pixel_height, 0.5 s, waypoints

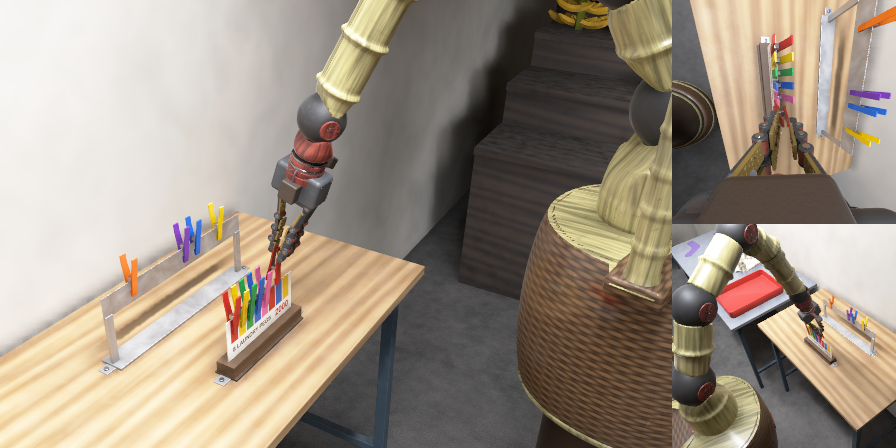R -87 611 1079, -26 95 15, -83 -30 47, 14. Camera 819, 1 46 89, 100 -3 0

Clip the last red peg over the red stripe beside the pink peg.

R277263166500500500486
